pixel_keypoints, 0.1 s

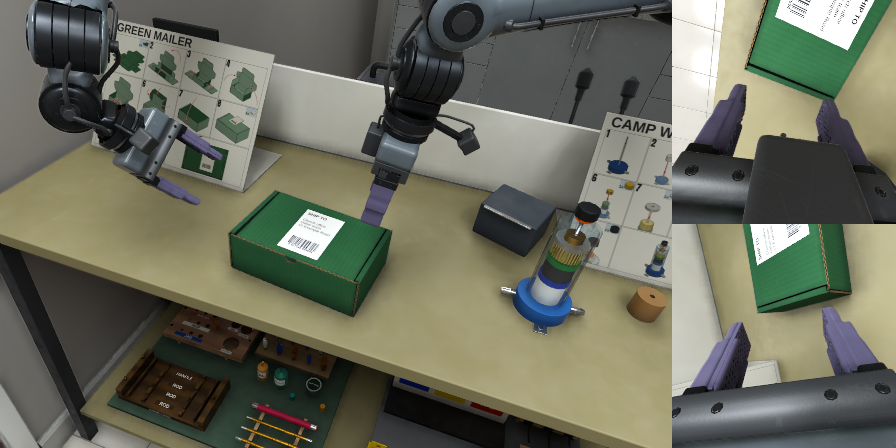R -217 -77 751, 62 42 67, -38 90 -20, 70. L 61 -34 701, -24 73 64, 23 -60 77, 70. Base. Camera 599, 8 -79 -61

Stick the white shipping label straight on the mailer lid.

done
